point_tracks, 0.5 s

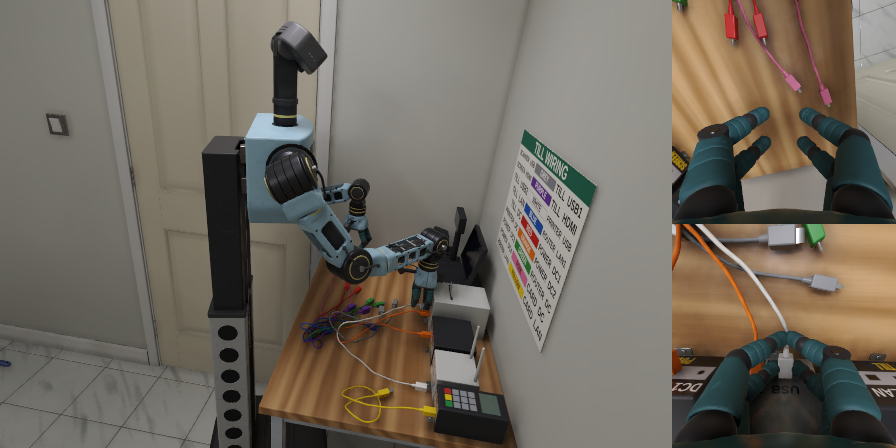R 263 252 1301, -10 91 41, 13 -40 91, 0, tips 19 -2 131, 19 8 132, -19 15 131, -19 -11 131. L 66 84 1508, -6 91 42, -88 -24 40, 30, tips 18 23 131, 19 -23 131, -19 -23 131, -19 23 131. Base. Camera 798, 6 -91 -41
0: (425.9, 270.2, 1.252)
1: (418.7, 304.9, 1.292)
2: (418.4, 301.2, 1.310)
3: (0.019, -0.002, 0.131)
4: (0.019, 0.008, 0.132)
5: (-0.019, 0.015, 0.131)
6: (-0.019, -0.011, 0.131)
10: (355.8, 215.9, 1.458)
11: (347.1, 244.2, 1.518)
12: (359.5, 247.8, 1.498)
13: (0.018, 0.023, 0.131)
14: (0.019, -0.023, 0.131)
15: (-0.019, -0.023, 0.131)
16: (-0.019, 0.023, 0.131)
base: (0.000, 0.000, 0.000)

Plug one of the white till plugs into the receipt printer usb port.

0: (425.7, 269.8, 1.252)
1: (418.9, 306.0, 1.285)
2: (418.3, 299.4, 1.317)
3: (0.019, -0.019, 0.131)
4: (0.019, 0.019, 0.131)
5: (-0.019, 0.019, 0.132)
6: (-0.019, -0.019, 0.132)
10: (356.9, 216.2, 1.459)
11: (350.5, 245.2, 1.514)
12: (357.8, 247.4, 1.503)
13: (0.019, 0.013, 0.128)
14: (0.019, -0.007, 0.126)
15: (-0.019, -0.007, 0.126)
16: (-0.019, 0.007, 0.126)
